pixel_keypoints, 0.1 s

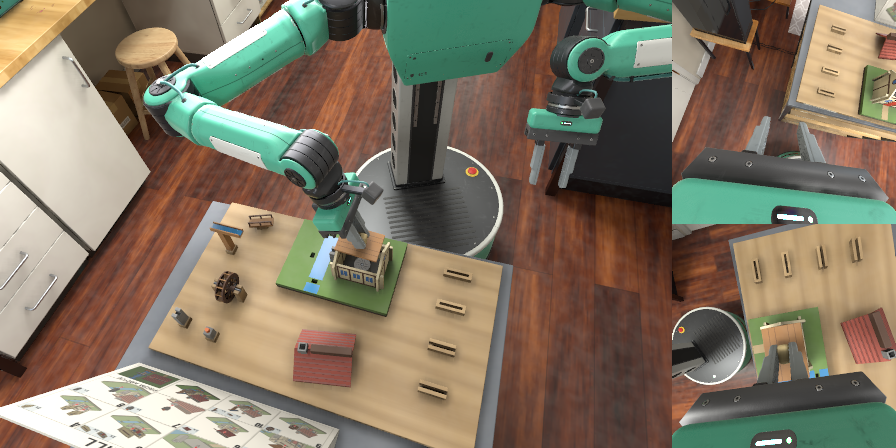R 46 26 833, 42 61 68, -33 79 -51, 15. L 393 -84 820, -5 91 41, -97 -14 20, 40. Camera 848, -9 -56 -82

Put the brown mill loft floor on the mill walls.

R497460505525515500522527509 L727333500693428500727434500
